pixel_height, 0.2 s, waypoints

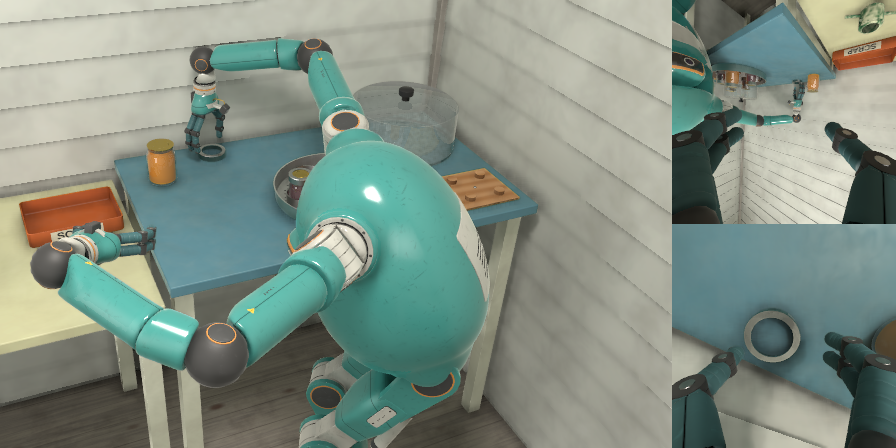R -313 1003 1917, 0 100 0, -53 0 -85, 89, tips 0 -54 146, 12 52 147, -12 52 147. L -356 810 1169, 19 35 92, -98 0 21, 91, tips 0 55 145, 12 -54 147, -12 -54 146. Base. Camera 1058, 3 55 83, 100 -5 0

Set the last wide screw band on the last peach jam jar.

R210143036500500500501t500500500i500501500m500500500 L121231248500500500501t500500500i500500500m500499500 B500500500
